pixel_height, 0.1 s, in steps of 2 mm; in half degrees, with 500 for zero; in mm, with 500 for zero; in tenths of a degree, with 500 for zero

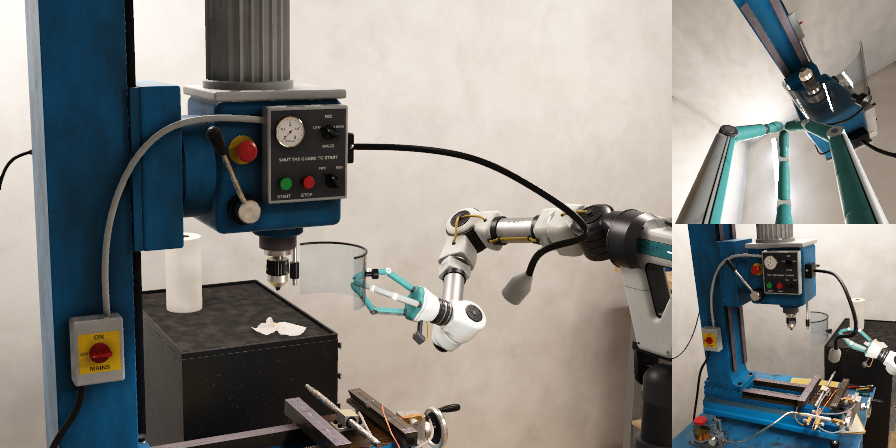R 52 569 2207, -87 -39 -30, 47 -84 -28, 3, tips 0 -8 199, 7 4 200, -7 4 199. Base. Camera 1847, 0 19 98, 100 -1 0

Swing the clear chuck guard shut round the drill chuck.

R365274654497491508500t500501500i500500500m500500500 B500500500
